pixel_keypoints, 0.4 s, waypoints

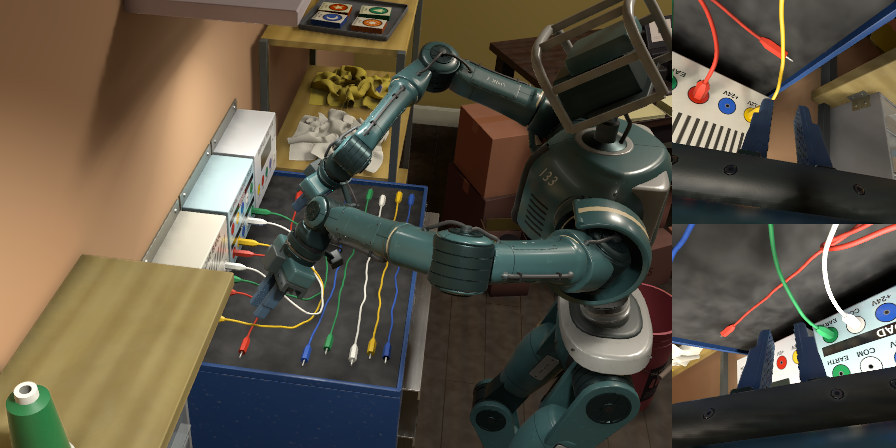R -70 -45 1779, -49 42 76, -64 43 -64, 22. L -134 144 1476, -57 75 33, 29 56 -78, 23. Base. Camera 1082, 3 -82 -57

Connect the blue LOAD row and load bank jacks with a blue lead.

R520411539513441542496447549 L492541519471639506455621501
